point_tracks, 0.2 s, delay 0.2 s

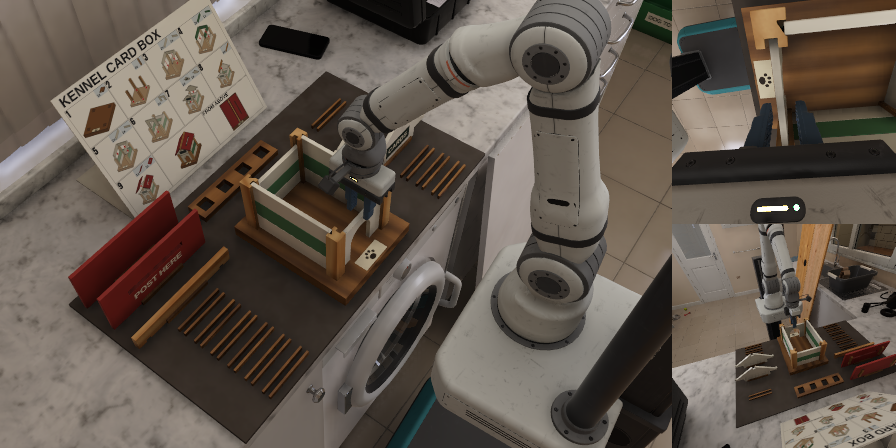R 45 -30 1323, 0 59 81, -80 -49 35, 26. Base. Camera 1213, 0 -59 -81
0: (361.3, 164.3, 1.226)
1: (369.4, 212.7, 1.315)
2: (349.1, 200.8, 1.331)
base: (0.000, 0.000, 0.000)

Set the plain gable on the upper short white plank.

0: (364.2, 113.5, 1.231)
1: (371.8, 165.3, 1.320)
2: (351.5, 153.9, 1.336)
base: (0.000, 0.000, 0.001)
